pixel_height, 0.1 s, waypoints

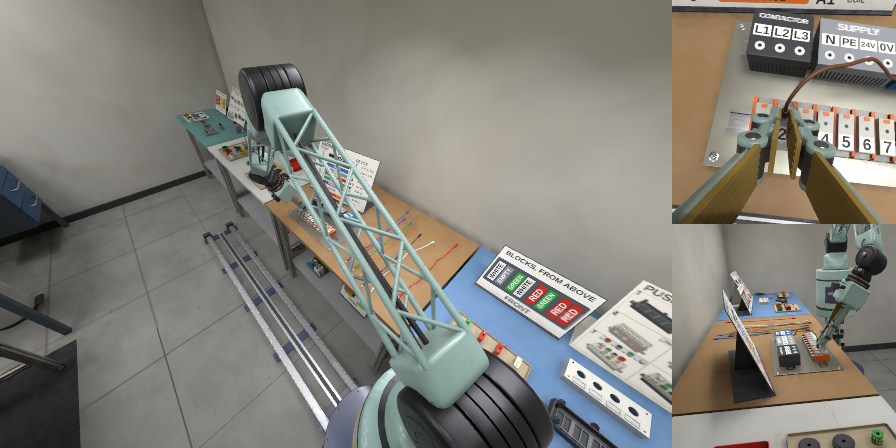R -175 776 933, 39 85 34, 65 0 -76, 8. Base. Head -20 44. Camera 861, 0 70 72, 100 0 0

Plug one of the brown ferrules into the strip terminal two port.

R303209069497500502496 B500500500 E503499
